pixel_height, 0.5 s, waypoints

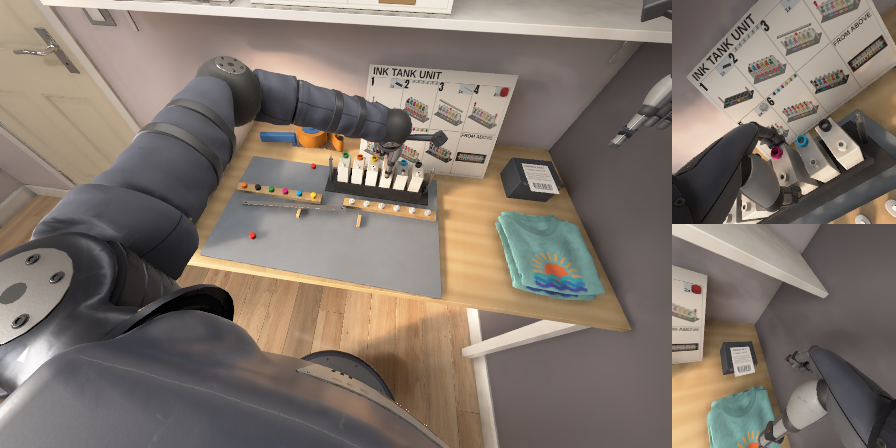R 527 277 390, 0 100 0, 81 0 58, 96, tips 15 -12 123, 21 106 124, 4 106 125, -13 107 122, -28 104 102. L 153 513 551, 0 100 0, -19 0 -98, 54, tips 15 -13 124, 23 -81 125, 6 -81 125, -10 -42 56, -22 -41 51. Base. Head 27 56. Camera 619, 0 83 56, 100 0 0

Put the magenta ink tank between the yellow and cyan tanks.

R631128342500499500500 L387169088500500500485t503463491i499519497m500518495r500500500l500500500 B500500500 E499500
